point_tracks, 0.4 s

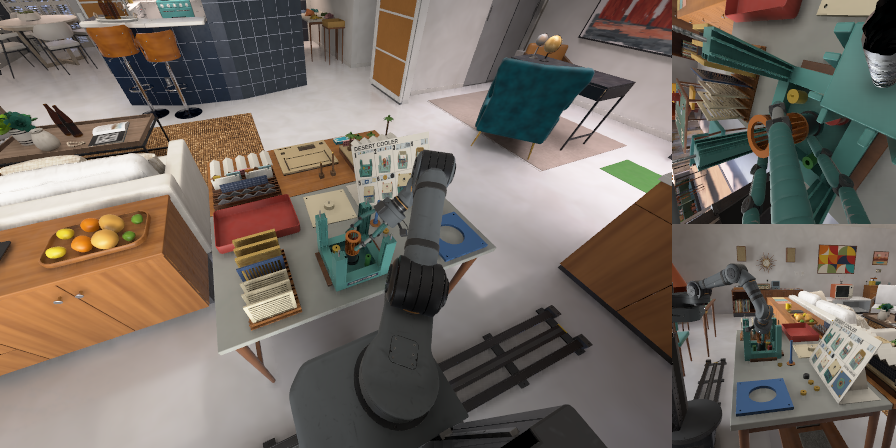R 78 66 929, -70 64 31, -1 -44 90, 80. Base. Camera 853, 0 -67 -74
0: (379.1, 220.0, 0.891)
1: (356.5, 247.2, 0.884)
2: (354.4, 234.0, 0.973)
base: (0.000, 0.000, 0.000)

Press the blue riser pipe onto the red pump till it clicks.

0: (379.2, 219.5, 0.889)
1: (356.6, 247.3, 0.879)
2: (354.3, 233.1, 0.975)
